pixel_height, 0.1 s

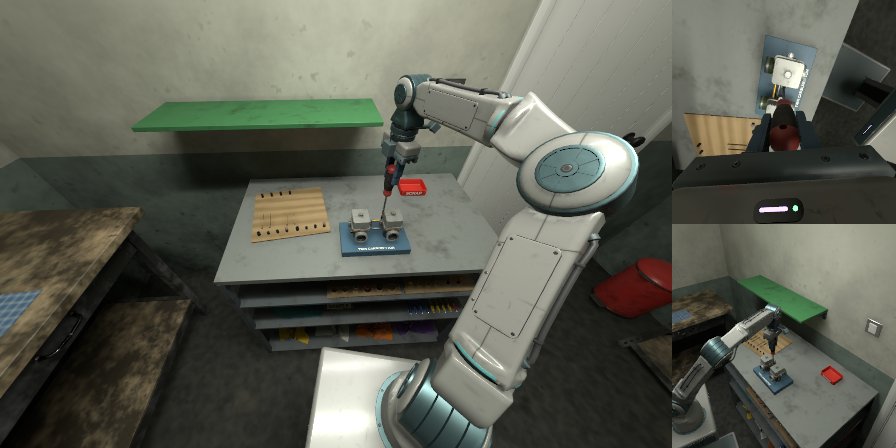R 166 382 562, -5 100 -2, 36 0 -93, 31. Camera 672, 0 72 69, 100 0 0

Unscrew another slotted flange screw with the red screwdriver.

R390176288499443501491
